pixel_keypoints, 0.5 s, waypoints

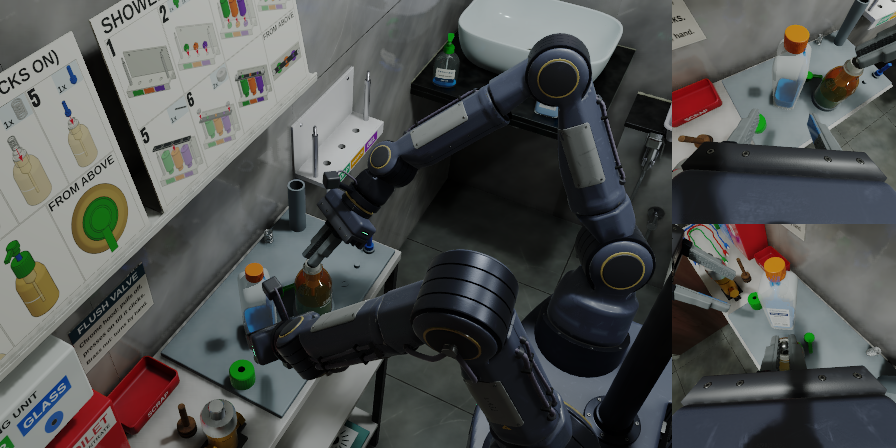R -42 59 1261, -63 73 26, -46 -62 63, 11. L -105 181 1164, -30 5 95, 91 -30 30, 70. Base. Camera 1098, 1 -71 -70

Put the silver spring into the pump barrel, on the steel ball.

R518474500482559496470534504 L454670500462644501411673499 B500500500
